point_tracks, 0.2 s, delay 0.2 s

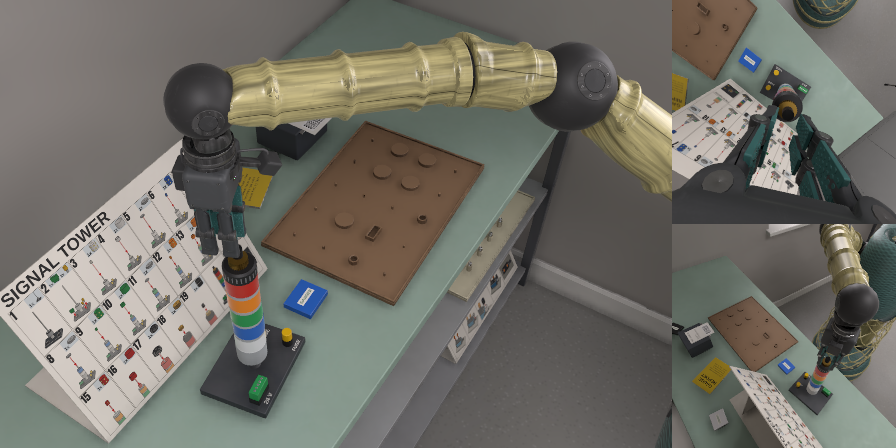R -155 15 1052, 0 68 74, -14 73 -67, 27. Base. Camera 1122, 0 -68 -74
0: (212.2, 170.2, 0.963)
1: (226.4, 221.3, 1.067)
2: (218.2, 246.4, 1.036)
base: (0.000, 0.000, 0.000)

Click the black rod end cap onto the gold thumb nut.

0: (238.9, 144.5, 0.930)
1: (252.0, 195.7, 1.039)
2: (241.8, 229.3, 0.998)
